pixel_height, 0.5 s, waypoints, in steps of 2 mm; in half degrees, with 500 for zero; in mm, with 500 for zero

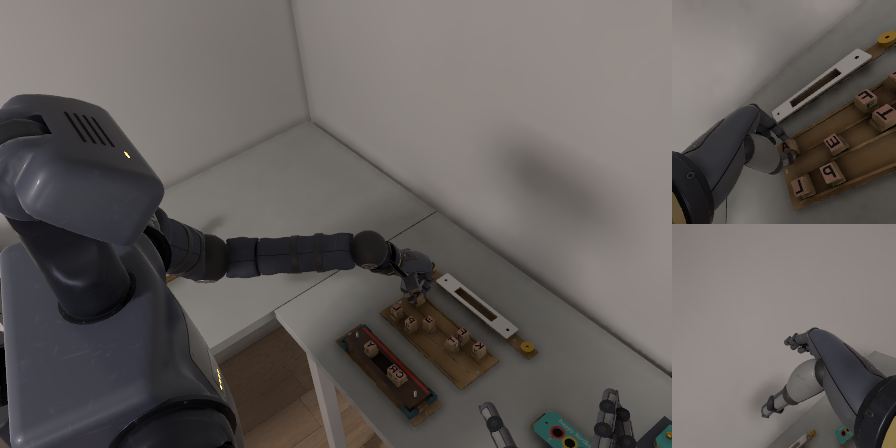R 146 573 332, 9 -3 100, 98 -20 -9, 96, tips 15 -12 123, 21 106 124, 4 106 125, -13 107 122, -28 104 102. L 58 1025 883, 0 100 -1, -81 0 -59, 7, tips 15 -31 125, 16 -61 126, 7 -44 74, -10 -40 66, -21 -39 59. Camera 1878, -8 67 74, 99 12 0

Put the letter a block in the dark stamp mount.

R548408653 L417288435500500500493t500494499i501506498m500500495r500500495l500500497
